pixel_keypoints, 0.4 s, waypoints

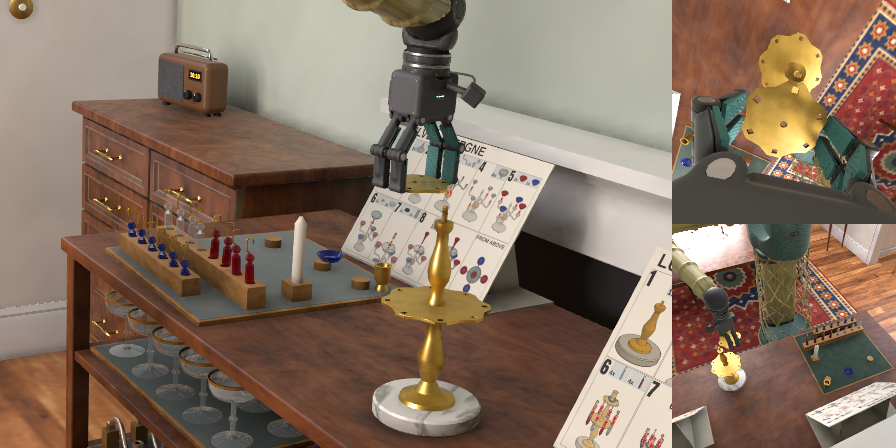R 108 -60 1516, -7 96 26, -70 14 -70, 95. Base. Camera 657, 7 -96 -26

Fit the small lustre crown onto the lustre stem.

R598306491614432490565445493 B500500500
